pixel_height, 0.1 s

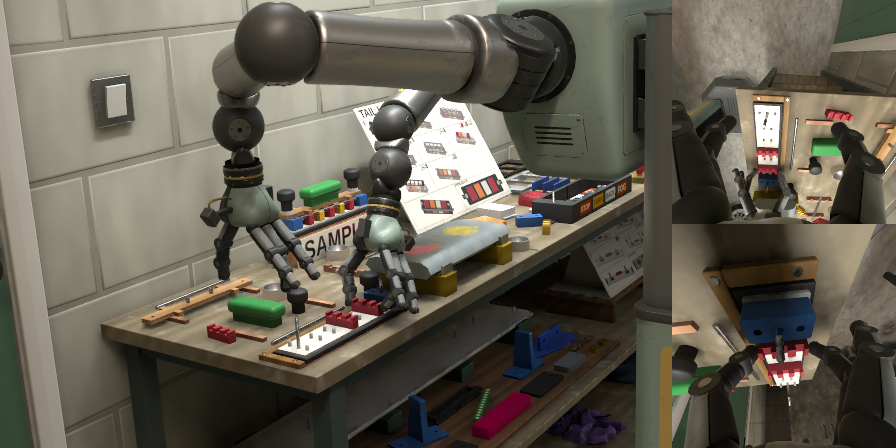R 22 546 1608, -22 90 -37, 80 -5 -60, 56, tips 0 -38 145, 23 80 145, 0 35 146, -23 84 143. L -154 439 1438, 1 100 2, -78 0 62, 112, tips 0 66 145, 23 -103 129, 0 -64 147, -23 -103 129. Base. Camera 585, -2 25 97, 100 6 0

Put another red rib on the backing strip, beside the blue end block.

R368299038500500500501t500499500i500500500m500501500r500499501 L246280131499502500483t500492500i500500500m500511500r500500500 B500500500
